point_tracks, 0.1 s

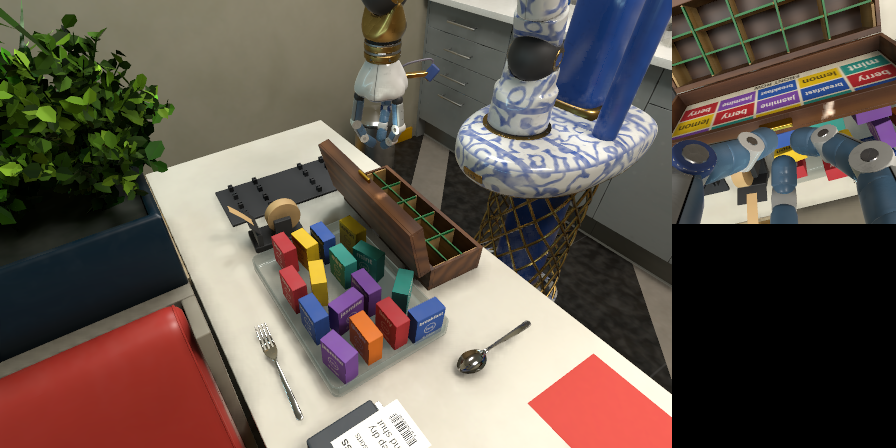R 81 -159 773, 4 75 67, -32 64 -70, 11, tips 0 -14 147, 12 7 146, -12 7 146. Base. Camera 674, -4 -75 -66
0: (380.5, 74.5, 0.693)
1: (380.4, 133.6, 0.784)
2: (376.2, 141.9, 0.762)
3: (0.000, -0.014, 0.147)
4: (0.012, 0.007, 0.146)
5: (-0.012, 0.007, 0.146)
base: (0.000, 0.000, 0.000)

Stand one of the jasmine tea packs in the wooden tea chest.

0: (365.7, 76.1, 0.655)
1: (370.0, 138.8, 0.744)
2: (360.8, 146.7, 0.725)
3: (0.000, -0.013, 0.147)
4: (0.011, 0.007, 0.147)
5: (-0.012, 0.007, 0.147)
